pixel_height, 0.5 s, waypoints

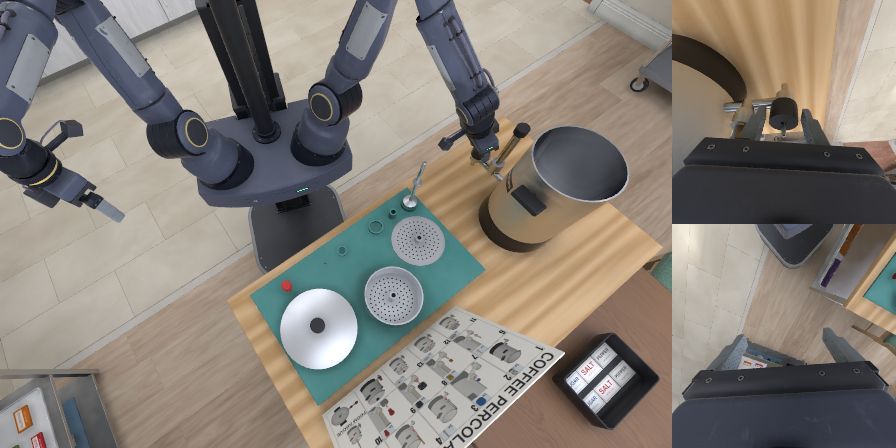R -514 579 304, 0 100 0, 91 0 -41, 110. L 372 755 551, 38 91 13, -32 0 95, 50. Base. Camera 872, -3 91 40, 100 3 0

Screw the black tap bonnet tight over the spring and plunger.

R093204294 L479149117499500500456 B500500500
